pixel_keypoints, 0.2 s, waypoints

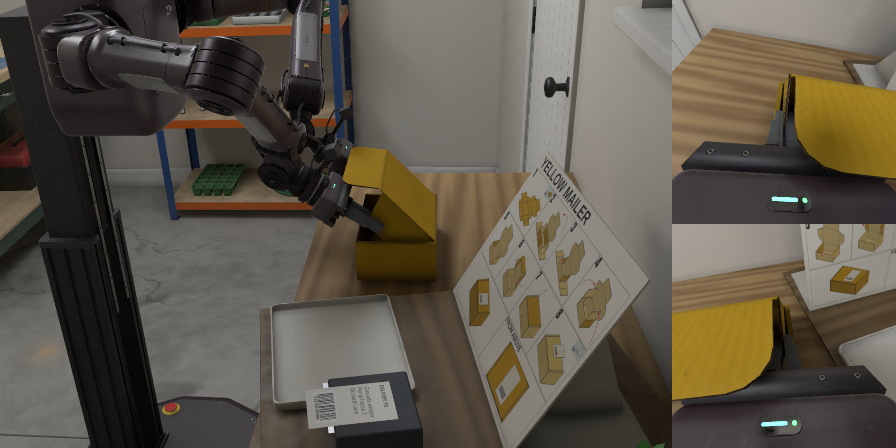R 76 1 1381, 86 50 12, -16 48 -86, 2. L 101 -87 1555, 86 48 14, -8 41 -91, 2. Base. Camera 728, -5 -90 -44

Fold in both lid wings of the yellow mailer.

R484455501540495504539508497 L497399503547442503547437500 B500500500
